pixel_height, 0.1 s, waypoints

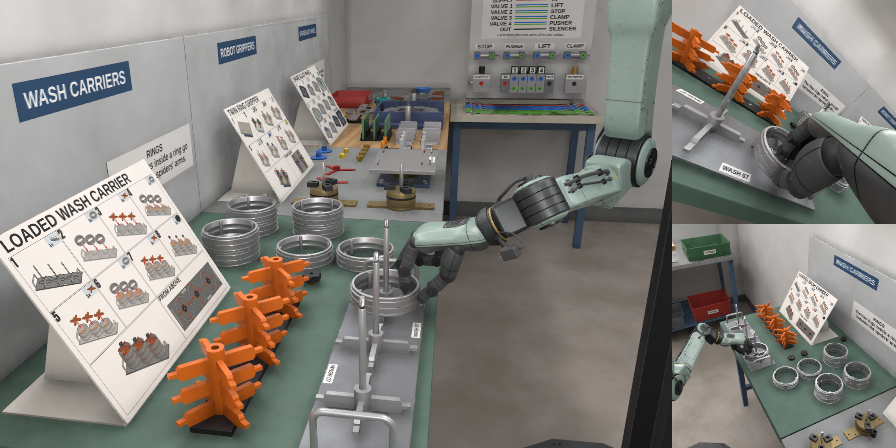R 135 488 969, -29 95 13, -87 -31 37, 4, tips 20 46 148, 31 69 150, 8 68 149, -14 51 67. Base. Camera 543, -1 35 94, 100 2 0

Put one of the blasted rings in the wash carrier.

R417291052500500500504t500498500i500502500m500502500r500500500 B500500501
